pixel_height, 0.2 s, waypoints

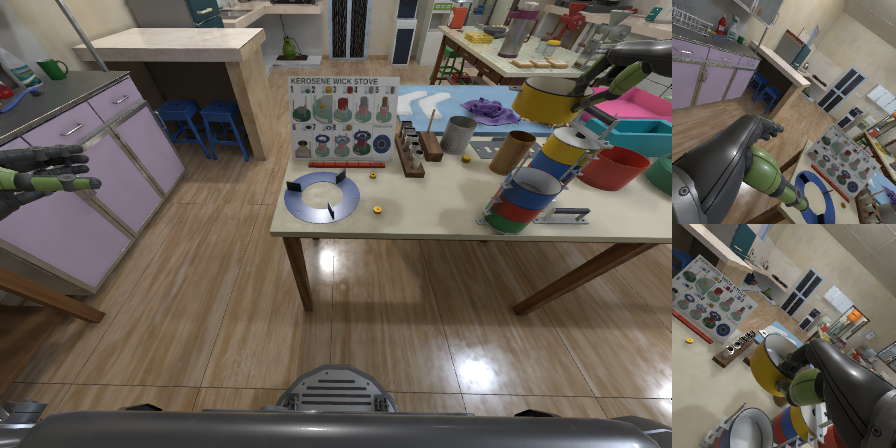R 468 179 459, -6 94 35, -12 -35 93, 0, tips 15 42 123, 24 54 125, 6 54 125, -10 43 56, -22 42 50. L -374 195 276, 66 31 68, 73 -4 -69, 96, tips 15 12 123, 21 -106 124, 4 -106 125, -13 -107 122, -28 -104 102. Base. Camera 542, 0 76 65, 100 0 0

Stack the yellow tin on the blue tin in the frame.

R600106363501481500500t507543470i493474485m497474482r500500500l500500500 L080166348 B500500500
